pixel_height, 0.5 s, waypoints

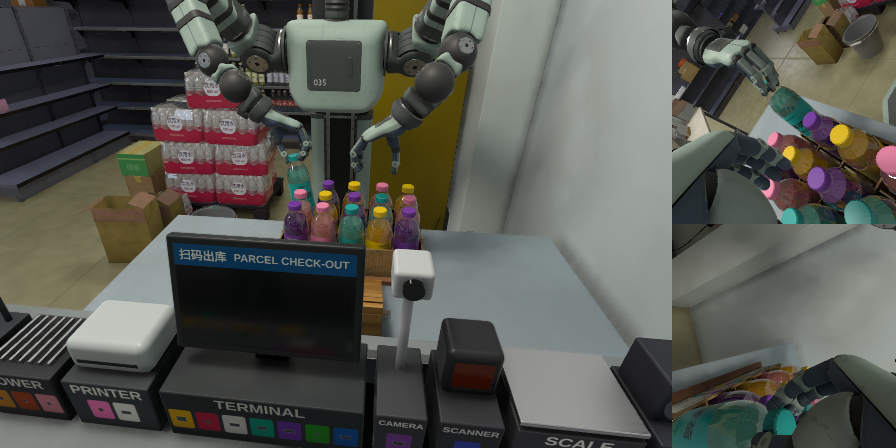R -98 308 864, 18 95 -26, 96 -12 25, 19, tips 12 23 105, 18 52 105, 3 56 105, -10 48 102. L 87 289 754, 0 100 0, 95 0 -31, 60, tips 13 -3 105, 18 -75 106, 3 -76 106, -11 -76 102. Base. Camera 468, 0 49 87, 100 0 0

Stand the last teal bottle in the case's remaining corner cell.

R301167139528500519486t501517495i500494498m501491496r500499499 L376166178500500500501t500500500i500500500m500500500r500500500 B500500500
